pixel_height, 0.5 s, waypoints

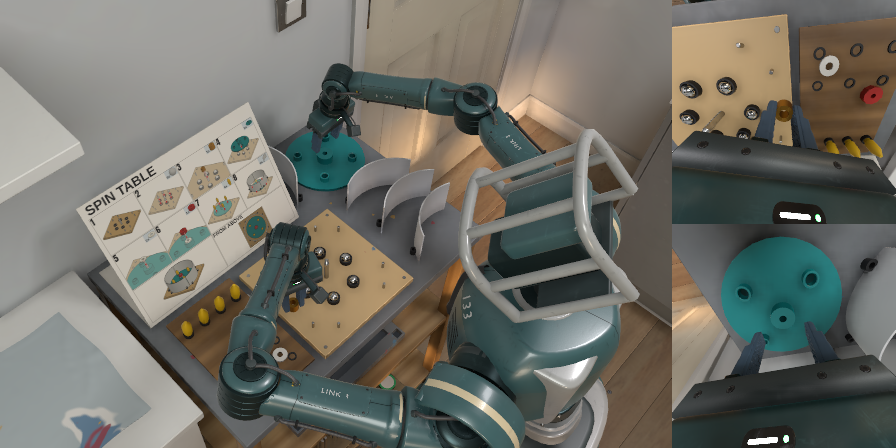R -1 1206 1171, -13 98 12, -68 0 -73, 56. L -62 1204 715, 0 100 -1, -89 -1 -45, 21. Base. Camera 1282, 2 80 60, 100 -2 0

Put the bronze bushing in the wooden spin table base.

R325139077 L326252107501500500479 B500500500
